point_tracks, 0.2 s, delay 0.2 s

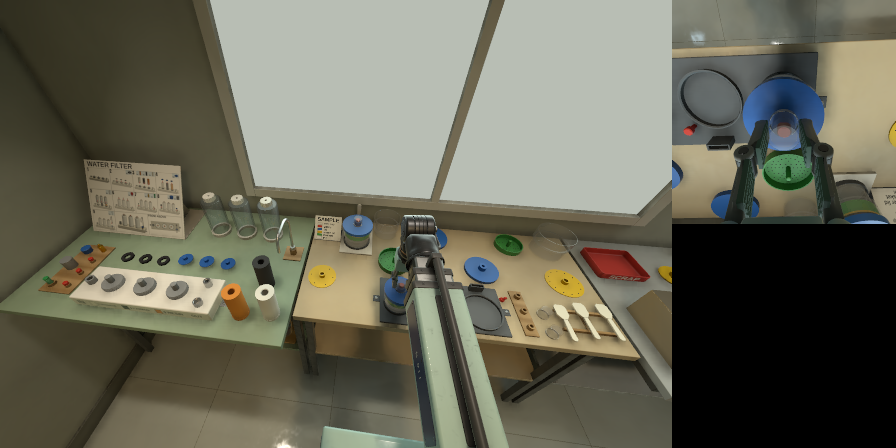R 202 181 809, 0 74 67, -99 -8 9, 33. Base. Camera 801, 0 -74 -67
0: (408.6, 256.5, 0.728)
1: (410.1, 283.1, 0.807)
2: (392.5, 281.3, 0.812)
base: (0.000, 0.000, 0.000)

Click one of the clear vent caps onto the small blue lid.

0: (407.7, 259.3, 0.736)
1: (407.7, 285.2, 0.815)
2: (393.8, 283.7, 0.819)
